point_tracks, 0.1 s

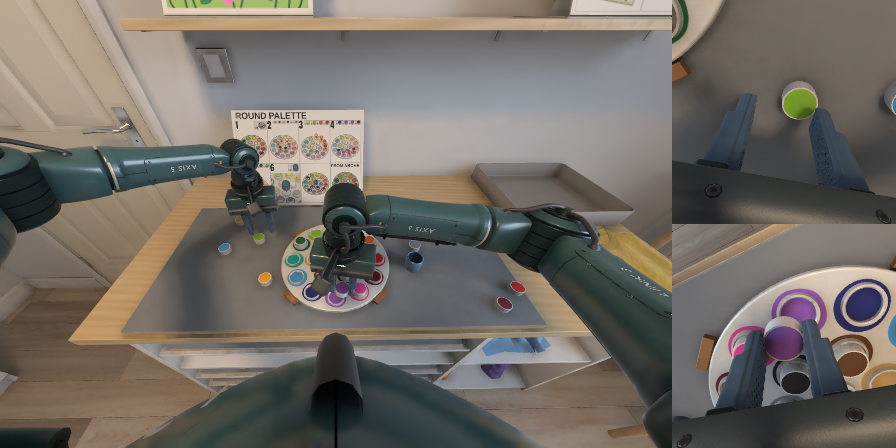R 13 132 467, 0 73 68, -99 -11 13, 28. L -202 12 608, -1 72 69, -98 11 -13, 42. Base. Head 0 43. Camera 1307, 0 -73 -68
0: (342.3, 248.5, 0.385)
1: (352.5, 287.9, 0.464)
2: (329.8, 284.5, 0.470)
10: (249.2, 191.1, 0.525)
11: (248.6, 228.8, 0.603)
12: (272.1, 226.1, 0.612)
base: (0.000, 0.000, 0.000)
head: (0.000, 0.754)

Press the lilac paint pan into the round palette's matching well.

0: (335.1, 250.9, 0.387)
1: (339.7, 288.8, 0.467)
2: (330.2, 287.3, 0.470)
10: (244.1, 192.4, 0.528)
11: (244.0, 230.3, 0.605)
12: (267.5, 227.6, 0.613)
head: (-0.003, 0.752)
